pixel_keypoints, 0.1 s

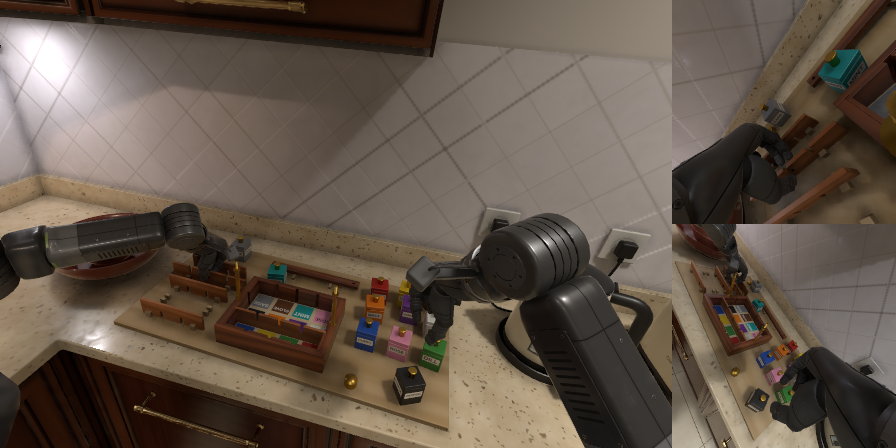R 129 149 506, -9 87 49, -24 -49 84, 16, tips 15 25 124, 15 68 126, 6 43 75, -10 40 66, -21 39 60. L -313 118 848, -32 79 52, -28 45 -85, 20, tips 15 -30 124, 24 -64 125, 6 -64 125, -10 -40 66, -21 -39 60. Base. Camera 588, 8 -87 -49

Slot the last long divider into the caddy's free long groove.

R606549500591661504582638497t501501500i500501499m500500500r500500500l501500500 L380513500369576504377564496t500494500i497506500m498507500r500500500l501500500 B500500500
